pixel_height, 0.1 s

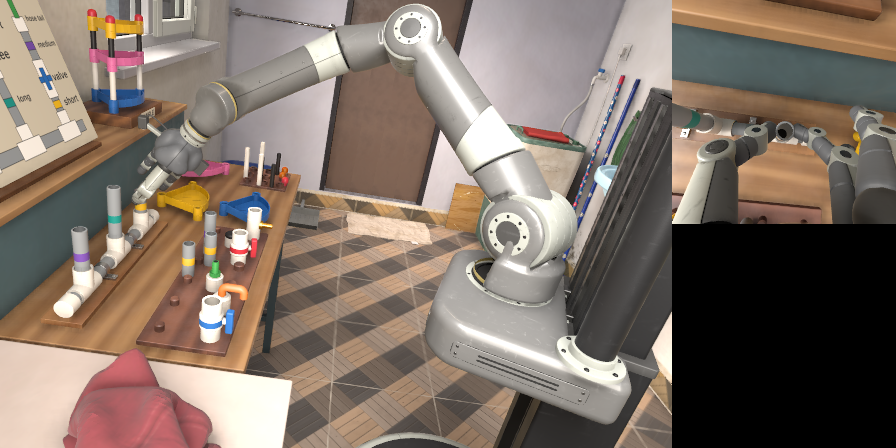R -363 441 982, -59 81 1, -5 -5 100, 17, tips 0 -20 174, 30 95 176, 0 20 177, -30 95 176. Base. Camera 544, 7 42 91, 99 -15 0

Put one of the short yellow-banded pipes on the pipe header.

R142197091499500498485t500519492i500500500m500469485r500500500 B500500500
